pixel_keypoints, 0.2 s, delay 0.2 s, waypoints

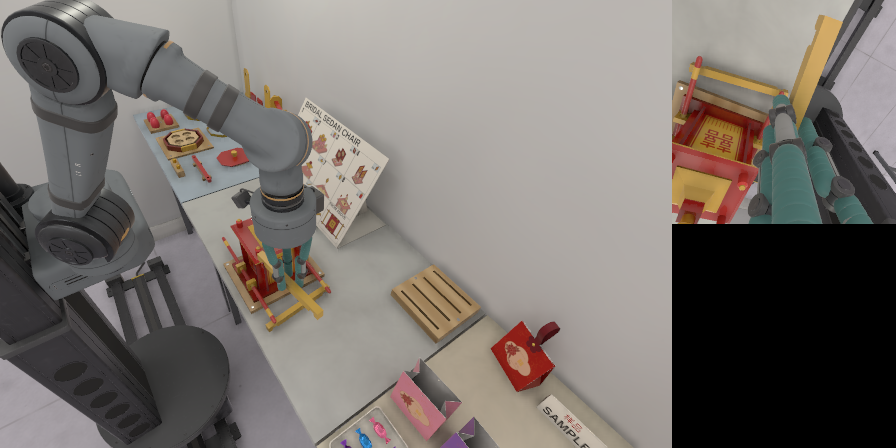R -88 104 652, -4 72 69, 23 68 -69, 23. Base. Camera 1505, 5 -72 -70

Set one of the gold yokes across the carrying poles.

R427416548427484534437499551 B500501500
